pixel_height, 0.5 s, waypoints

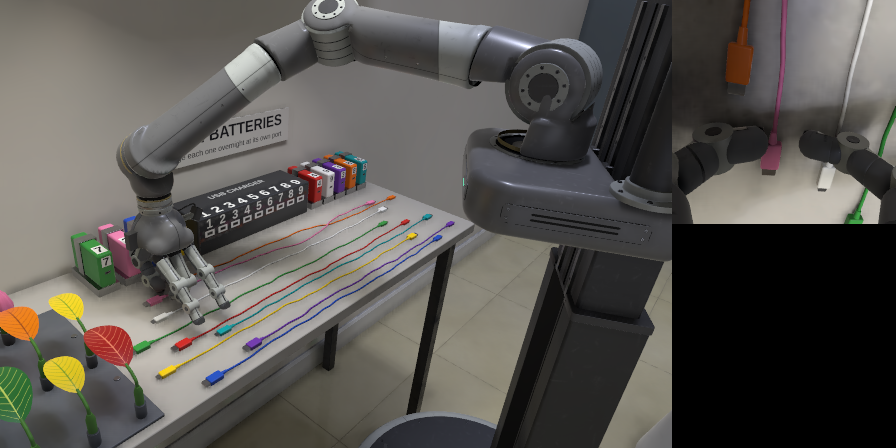R -279 595 818, 6 100 -4, 81 -7 -58, 22, tips 0 -24 158, 30 125 156, 0 21 160, -30 125 156. Base. Camera 608, 4 46 89, 100 -8 0

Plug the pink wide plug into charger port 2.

R167296006500500500492t500506500i500500500m500495500r500500500 B500500499
